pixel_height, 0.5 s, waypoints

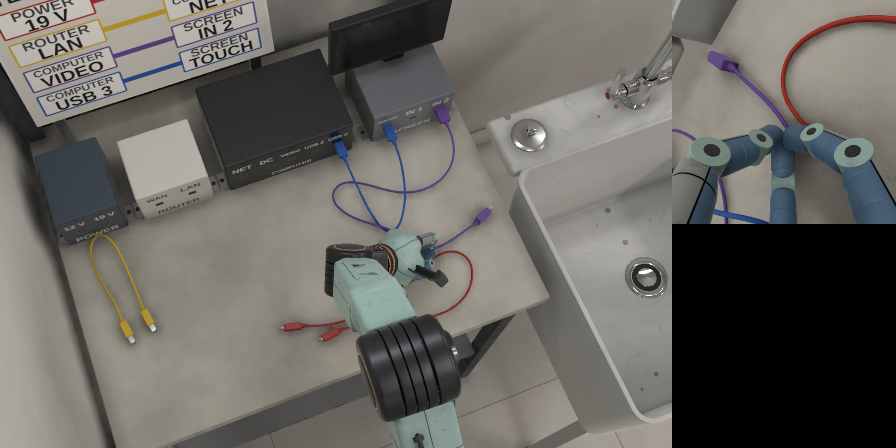R 180 1429 510, 57 72 40, -58 70 -42, 0, tips 0 -9 147, 7 3 146, -7 3 146. Base. Camera 1454, 1 93 36, 100 -1 0

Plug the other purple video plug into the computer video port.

R456226060511484486525t500489500i511507501m489507501 B500500500
